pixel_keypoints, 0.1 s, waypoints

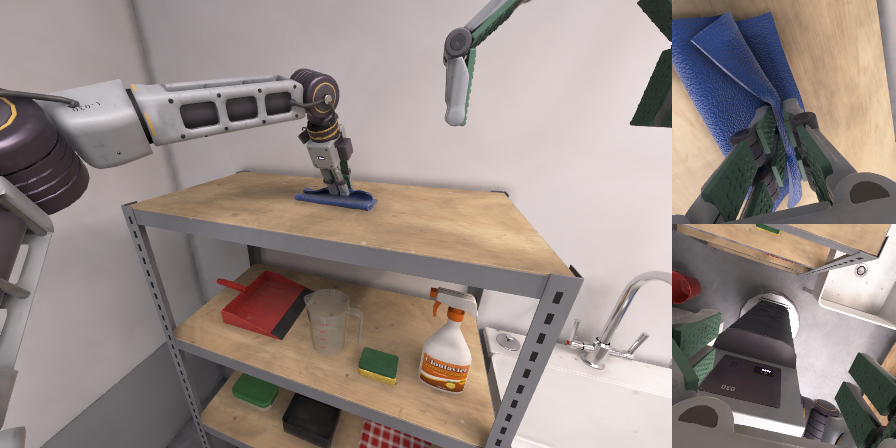R 151 -70 184, 0 92 39, 94 13 -31, 112. L 10 -95 646, 23 62 75, 38 -77 52, 11. Camera 1540, 0 -92 -39

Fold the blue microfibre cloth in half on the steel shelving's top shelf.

R781081500611351501834354501 L491378501507427512499452488
